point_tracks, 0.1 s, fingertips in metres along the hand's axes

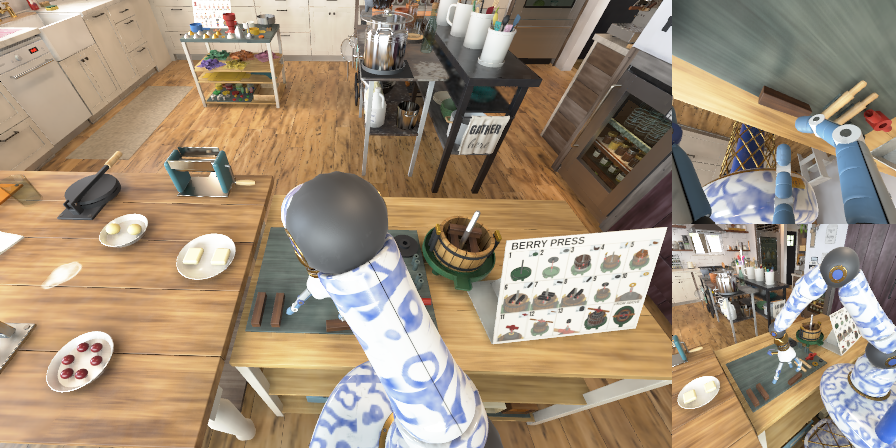R 0 218 740, 23 77 59, 97 -21 -11, 95, tips 0 -117 122, 20 12 146, -23 13 146. Base. Camera 795, 0 -68 -74
0: (322.9, 276.4, 0.669)
1: (313.5, 310.9, 0.746)
2: (356.7, 303.0, 0.733)
3 thumb: (0.000, -0.117, 0.122)
4 index: (0.020, 0.012, 0.146)
5 middle: (-0.023, 0.013, 0.146)
base: (0.000, 0.000, 0.000)

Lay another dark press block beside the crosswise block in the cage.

0: (317.8, 282.5, 0.675)
1: (308.6, 316.9, 0.751)
2: (351.4, 309.0, 0.739)
3 thumb: (0.000, -0.118, 0.122)
5 middle: (-0.022, 0.013, 0.146)
